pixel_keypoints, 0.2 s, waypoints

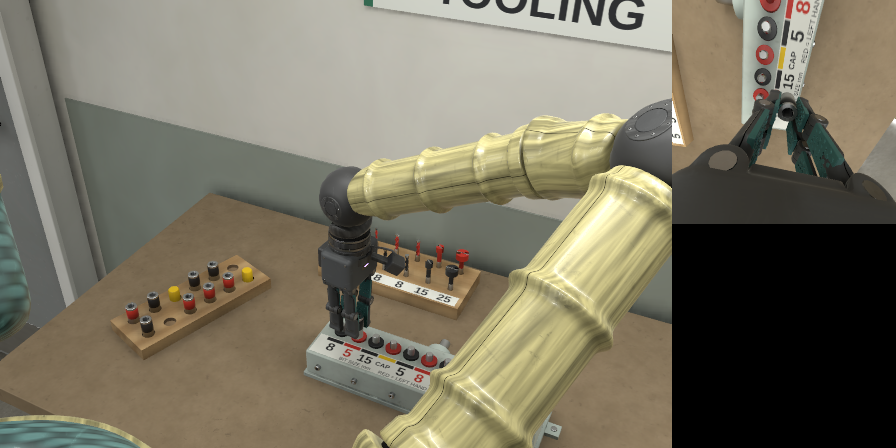R 22 151 1211, 1 83 56, -56 47 -68, 20. Base. Camera 942, -2 -83 -56

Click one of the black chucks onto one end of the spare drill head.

R547557484549641478542652489
